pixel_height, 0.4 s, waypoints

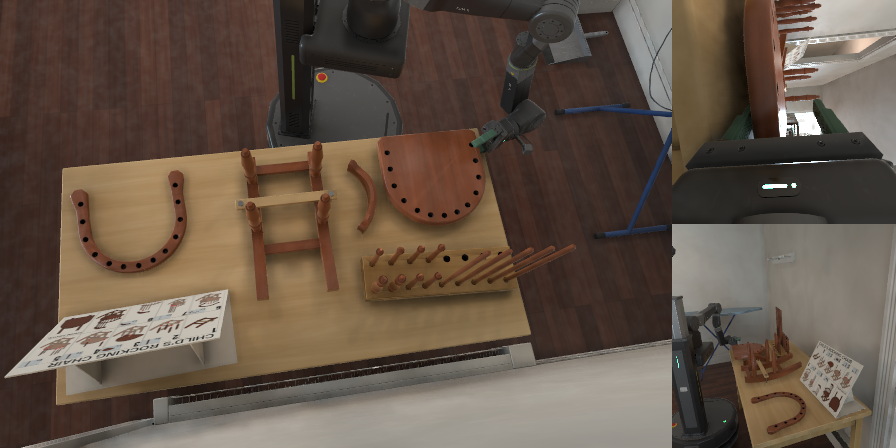R 488 1244 643, -85 0 -53, 0 -100 0, 82. Base. Camera 1303, 7 95 31, 100 -7 0

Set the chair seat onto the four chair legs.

R463154060 B500500500
